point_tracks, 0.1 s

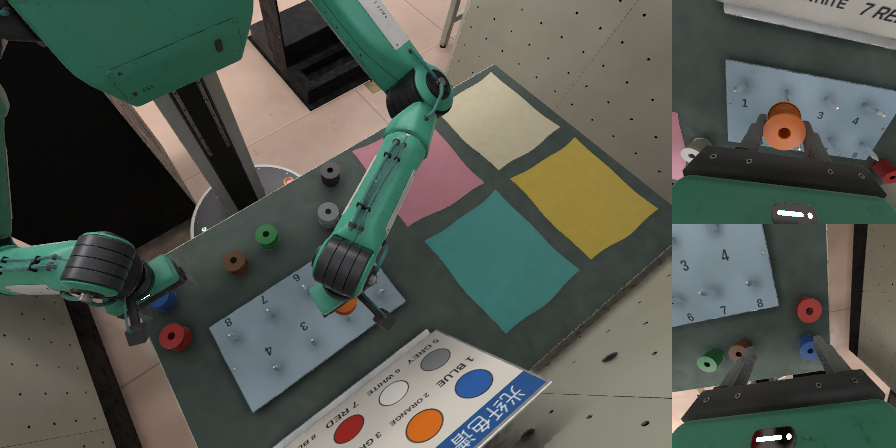R -316 144 663, 3 42 91, -83 51 -22, 85. L 14 147 688, 2 42 91, -83 52 -22, 51. Base. Camera 1610, -2 -42 -91
0: (134.5, 281.6, 0.554)
1: (194.4, 283.5, 0.674)
2: (142.9, 314.5, 0.651)
10: (342.3, 281.7, 0.579)
11: (327.2, 307.9, 0.680)
12: (356.7, 287.6, 0.696)
base: (0.000, 0.000, 0.000)

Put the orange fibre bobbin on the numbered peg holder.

0: (134.6, 281.3, 0.554)
1: (194.4, 283.3, 0.674)
2: (143.0, 314.3, 0.651)
10: (346.7, 292.3, 0.570)
11: (331.8, 317.2, 0.671)
12: (360.1, 297.5, 0.686)
